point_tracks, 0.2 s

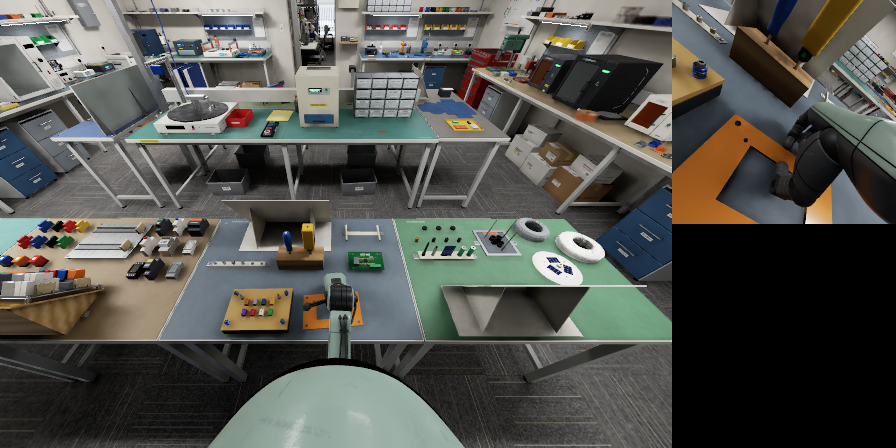R -17 283 865, 0 71 71, -8 -70 71, 12, tips 23 33 129, 24 76 131, 8 52 79, -14 50 71. Base. Head 0 45. Camera 811, 0 -71 -71
0: (330.1, 279.9, 0.780)
1: (330.8, 300.3, 0.853)
2: (330.3, 292.5, 0.876)
3: (0.023, 0.033, 0.129)
4: (0.024, 0.076, 0.131)
5: (0.008, 0.052, 0.079)
6: (-0.014, 0.050, 0.071)
base: (0.000, 0.000, 0.000)
head: (0.001, 0.785)

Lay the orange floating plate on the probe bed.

0: (330.1, 280.0, 0.779)
1: (330.7, 298.9, 0.856)
2: (330.4, 294.1, 0.870)
3: (0.023, 0.049, 0.123)
4: (0.026, 0.060, 0.124)
5: (0.008, 0.052, 0.076)
6: (-0.014, 0.050, 0.069)
head: (0.001, 0.787)
